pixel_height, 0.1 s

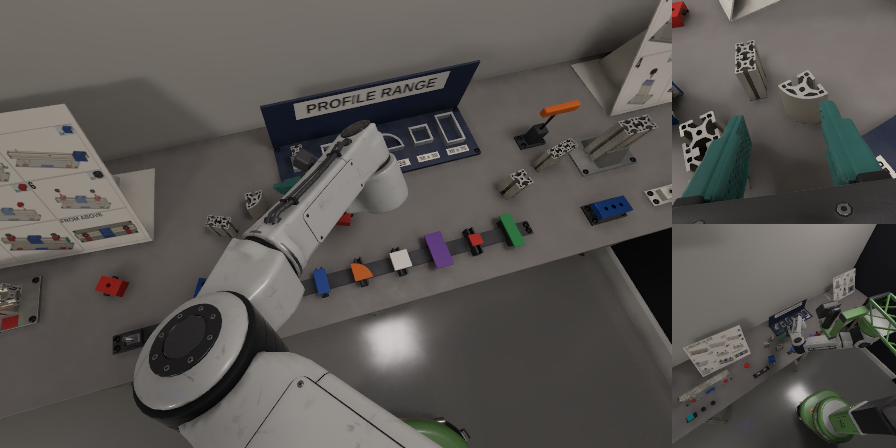R -115 551 259, -82 55 12, 14 0 99, 55. Base. Camera 654, 0 93 36, 100 0 0

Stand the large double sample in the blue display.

R273222097500473500500 B500500500
